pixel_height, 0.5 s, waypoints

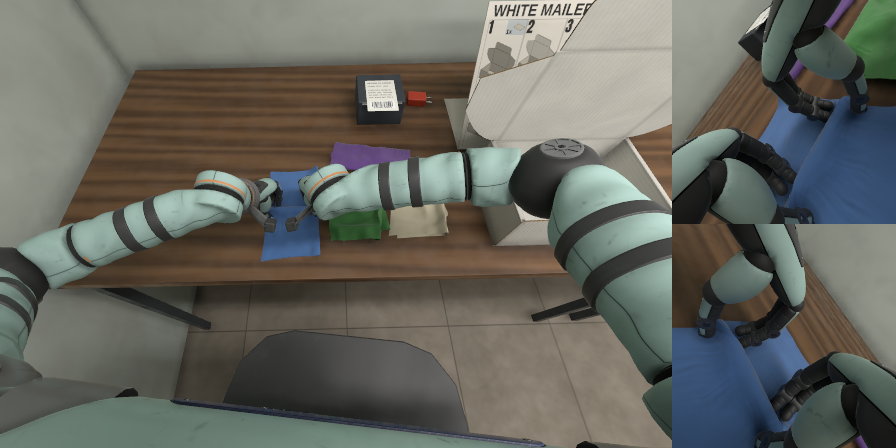R -61 553 344, -1 100 0, -40 0 92, 20, tips 12 21 105, 18 53 105, 4 53 105. L -149 553 338, 0 100 0, -29 0 -96, 23, tips 12 -20 105, 18 -56 106, 4 -55 105. Base. Head 6 54. Camera 566, -1 88 47, 100 1 0

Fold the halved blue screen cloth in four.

R311206010500500500482t500510500i500490500m500491500 L272208011500500500481t500491499i500509499m500509500 B500500500
